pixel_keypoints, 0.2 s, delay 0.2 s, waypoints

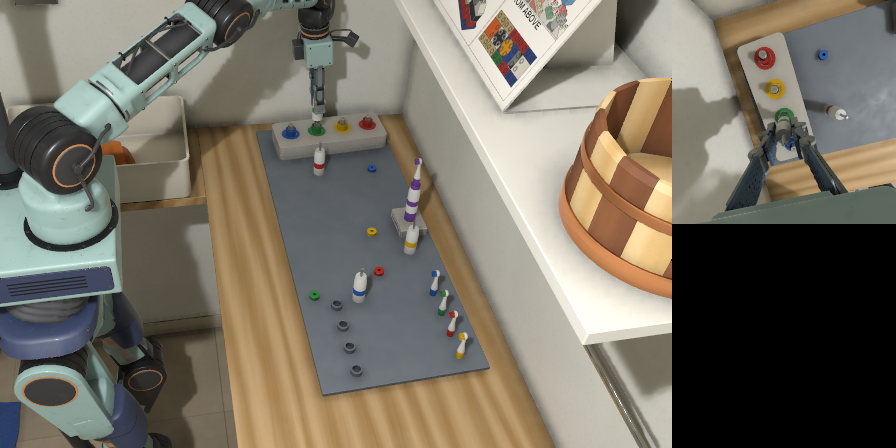R -43 -289 1742, 1 71 70, 23 68 -69, 23. Base. Camera 1132, 6 -72 -69

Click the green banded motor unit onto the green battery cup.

R479251501480312498483322503 B499500500
